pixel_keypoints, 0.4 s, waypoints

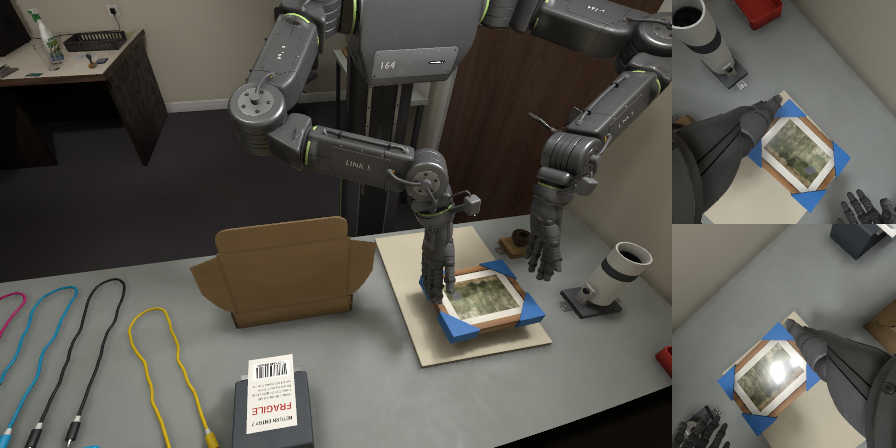R 242 77 618, 82 40 41, -50 84 18, 25, tips 47 87 62, 23 121 82, 4 129 85, -15 121 82, -34 104 71. L 343 62 635, -75 65 13, -65 -66 -38, 25, tips 47 -87 62, 22 -121 81, 4 -128 86, -15 -119 85, -33 -103 72. Base. Camera 650, 0 -73 -68

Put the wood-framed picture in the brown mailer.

R585545553636567549624592547t500500500i500500500m500500500r500500500l500500500 L717509542661558541672579540t500500500i500501500m500500500r500498497l500500500 B500500500
